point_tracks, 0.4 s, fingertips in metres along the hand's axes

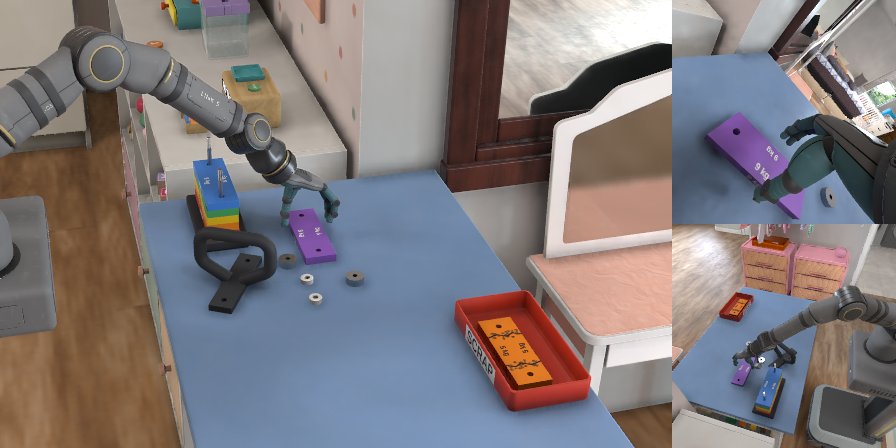R -52 -11 2011, -1 86 52, 96 -13 23, 68, tips 13 -2 105, 20 79 105, 6 79 105. Base. Camera 1081, 2 -85 -52
0: (306.2, 157.8, 1.949)
1: (282.4, 219.9, 2.001)
2: (329.9, 213.8, 2.021)
3 thumb: (0.013, -0.002, 0.105)
4 index: (0.020, 0.079, 0.105)
5 middle: (0.006, 0.079, 0.105)
base: (0.000, 0.000, 0.000)

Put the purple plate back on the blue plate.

0: (307.5, 161.7, 1.952)
1: (283.7, 223.4, 2.004)
2: (330.0, 217.6, 2.025)
3 thumb: (0.013, 0.000, 0.105)
4 index: (0.020, 0.077, 0.105)
5 middle: (0.006, 0.078, 0.105)
